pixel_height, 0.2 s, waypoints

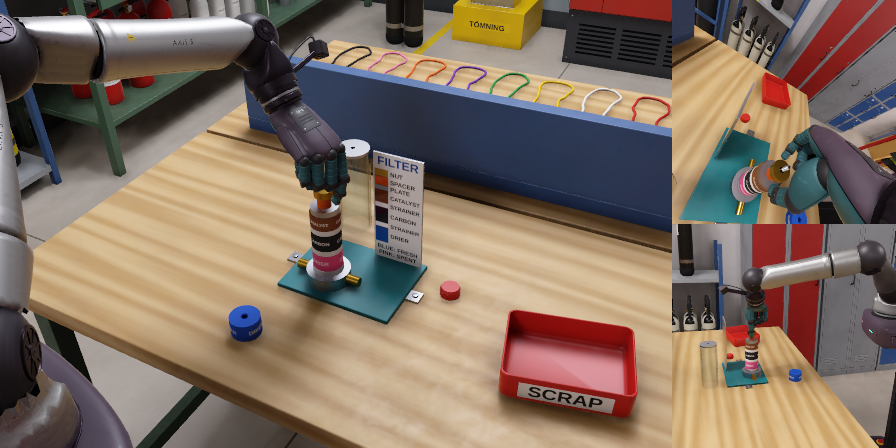R -47 582 895, 0 100 1, 70 1 -72, 25, tips 15 19 124, 15 74 125, 7 44 74, -10 41 66, -21 40 59. Base. Camera 762, -3 59 81, 100 5 0

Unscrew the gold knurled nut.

R321189180499555500486t499511500i500488500m500500499r500500499l500500500 B499500500
